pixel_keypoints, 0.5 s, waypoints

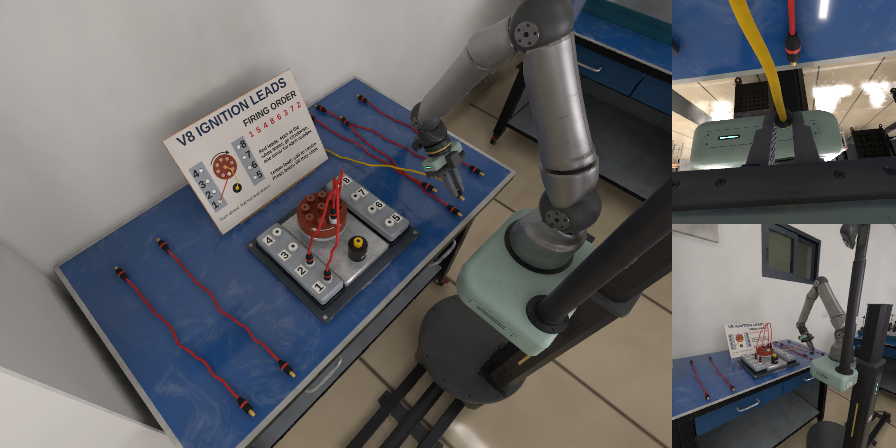R 331 -92 1103, 46 82 35, 73 -57 37, 15. Base. Camera 1768, 0 -57 -82

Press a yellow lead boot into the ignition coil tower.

R628391374631455412637448406 B500500500
